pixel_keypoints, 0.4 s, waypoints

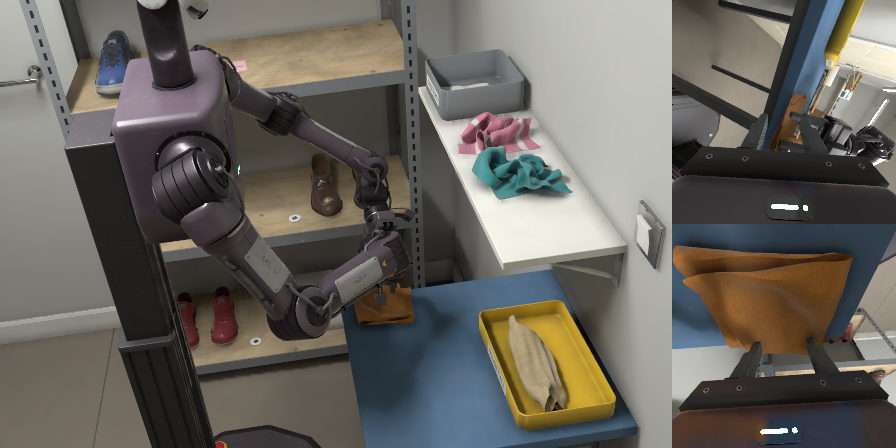R 95 155 1850, 3 49 87, -99 15 -4, 64. L 133 96 1922, 19 83 -53, 20 -56 -80, 46. Base. Camera 1207, -9 -82 -57

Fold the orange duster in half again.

R540563500 L532528503552563496551593496 B500500500
